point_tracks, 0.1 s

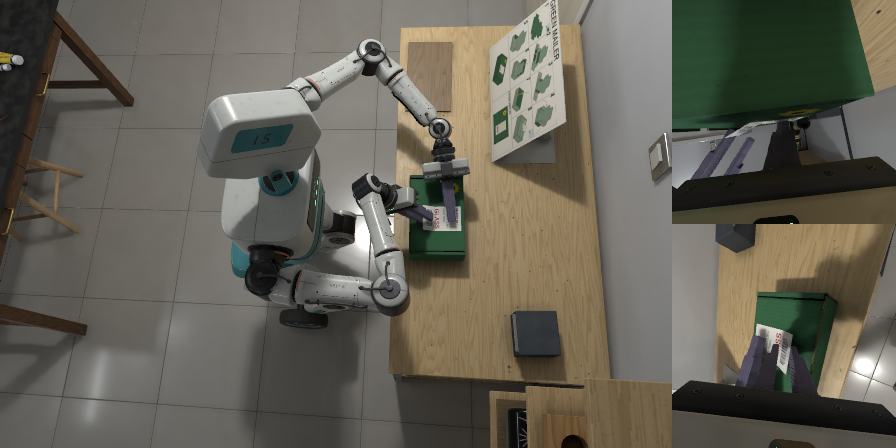R 260 -20 1575, 70 29 65, -71 19 68, 20. L 336 -18 1572, 13 99 3, 99 -13 -9, 0. Base. Camera 1606, -11 -31 -94
0: (398.5, 203.4, 1.497)
1: (429.8, 214.8, 1.562)
2: (418.5, 217.6, 1.589)
10: (445.3, 175.7, 1.568)
11: (453.9, 216.2, 1.571)
12: (447.0, 217.1, 1.573)
base: (0.000, 0.000, 0.000)

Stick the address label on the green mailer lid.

0: (399.0, 203.3, 1.496)
1: (430.3, 214.7, 1.561)
2: (419.0, 217.4, 1.588)
10: (445.0, 176.5, 1.575)
11: (453.3, 216.7, 1.581)
12: (446.5, 217.6, 1.583)
